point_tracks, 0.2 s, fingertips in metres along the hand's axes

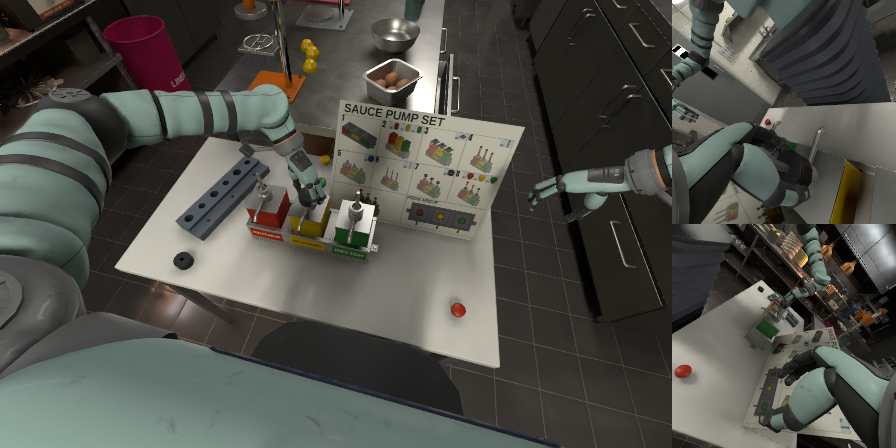R 396 -23 503, 0 53 85, -88 -40 26, 44, tips 12 11 105, 18 67 106, 3 67 106. L -67 -66 648, 1 53 85, -73 -58 37, 41, tips 13 -11 104, 20 -64 105, 6 -64 106. Base. Head 14 57. Camera 703, 0 -53 -85
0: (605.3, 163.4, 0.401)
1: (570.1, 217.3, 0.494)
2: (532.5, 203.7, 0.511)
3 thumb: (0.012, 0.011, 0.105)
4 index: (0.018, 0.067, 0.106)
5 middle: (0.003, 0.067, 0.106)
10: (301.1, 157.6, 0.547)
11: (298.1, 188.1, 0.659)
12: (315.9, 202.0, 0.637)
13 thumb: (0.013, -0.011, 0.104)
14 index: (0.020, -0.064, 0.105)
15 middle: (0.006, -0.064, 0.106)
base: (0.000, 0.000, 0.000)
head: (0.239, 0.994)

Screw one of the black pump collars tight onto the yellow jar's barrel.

0: (605.7, 163.6, 0.401)
1: (570.5, 217.5, 0.494)
2: (532.7, 203.8, 0.511)
10: (301.8, 158.3, 0.546)
11: (304.2, 188.3, 0.659)
12: (310.2, 202.9, 0.636)
13 thumb: (0.012, -0.015, 0.104)
14 index: (0.019, -0.064, 0.105)
15 middle: (0.006, -0.061, 0.105)
head: (0.237, 0.994)
